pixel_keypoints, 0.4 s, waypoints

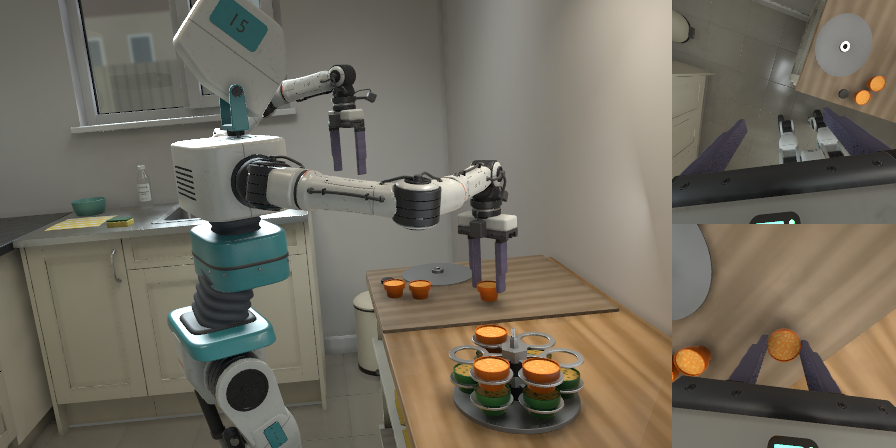R 354 140 1334, 9 97 22, 66 11 -74, 53. L 39 -159 1651, 9 97 22, 47 15 -87, 128. Base. Camera 1373, -8 -97 -22

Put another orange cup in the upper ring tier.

R657509431645584432672593433 L509353500 B500500500
